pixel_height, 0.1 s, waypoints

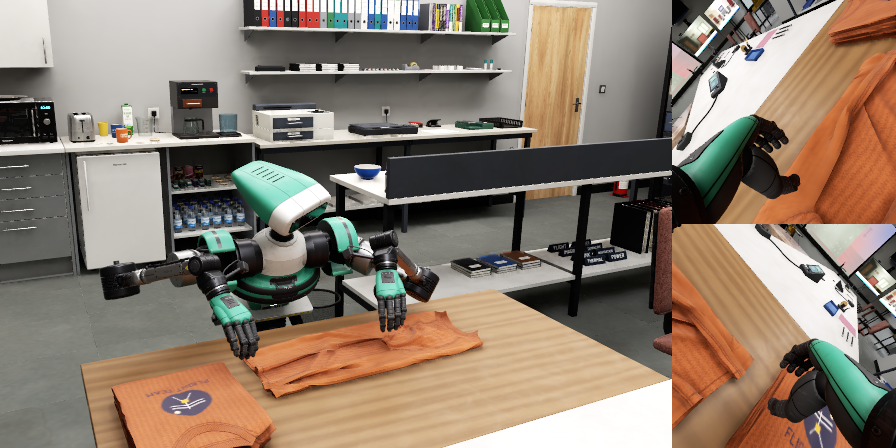R -219 695 1416, 6 100 -6, 72 -8 -69, 49, tips 15 15 124, 21 79 125, 4 79 125, -12 80 121, -27 81 109. L 133 699 1586, 2 100 -4, -7 4 100, 49, tips 15 -15 124, 21 -79 126, 4 -79 125, -13 -80 122, -27 -82 109. Base. Camera 819, 0 26 97, 100 -1 0

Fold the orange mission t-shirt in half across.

R239338127501476502501t500500500i500500500m500500500r500500500l500500500 L372326120502524500499t500500500i500501500m500500500r500501500l500500500 B501500500
